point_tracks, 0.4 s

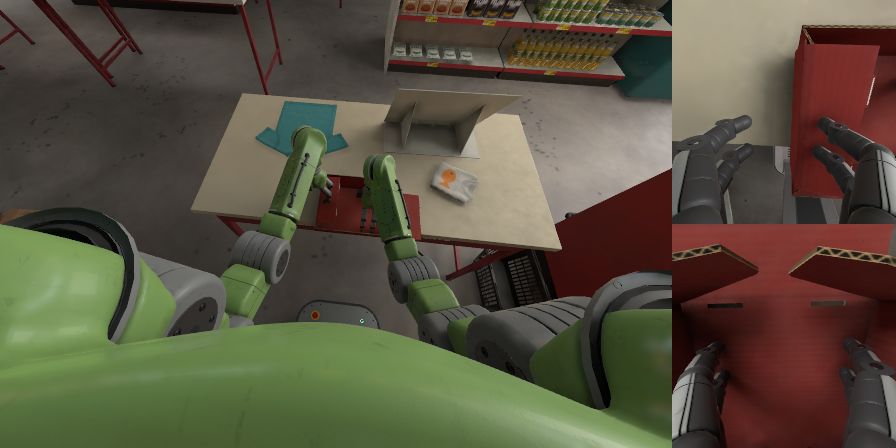R 122 -48 857, 0 42 91, -11 90 -42, 126, tips 18 -74 147, 18 74 146, -18 74 146, -18 -74 147. L -80 -103 804, -4 41 91, 99 12 -1, 73, tips 18 45 146, 18 -44 147, -18 -44 147, -18 42 146. Base. Camera 771, 0 -42 -91
0: (371.5, 193.6, 0.748)
1: (367.7, 194.4, 0.888)
2: (365.9, 228.0, 0.827)
3: (0.018, -0.074, 0.147)
4: (0.018, 0.074, 0.146)
5: (-0.018, 0.074, 0.146)
6: (-0.018, -0.074, 0.147)
10: (310.8, 173.9, 0.695)
11: (325.6, 195.9, 0.803)
12: (300.0, 192.9, 0.804)
13: (0.018, 0.045, 0.146)
14: (0.018, -0.044, 0.147)
15: (-0.018, -0.044, 0.147)
16: (-0.018, 0.042, 0.146)
base: (0.000, 0.000, 0.000)

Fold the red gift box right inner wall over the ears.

0: (371.4, 196.4, 0.757)
1: (367.7, 196.9, 0.897)
2: (365.9, 230.2, 0.835)
3: (0.018, -0.072, 0.148)
4: (0.018, 0.073, 0.148)
5: (-0.018, 0.072, 0.147)
6: (-0.018, -0.073, 0.147)
10: (310.5, 175.5, 0.702)
11: (325.7, 197.4, 0.811)
12: (298.5, 194.1, 0.811)
13: (0.018, 0.051, 0.147)
14: (0.018, -0.045, 0.146)
15: (-0.018, -0.045, 0.147)
16: (-0.018, 0.048, 0.147)
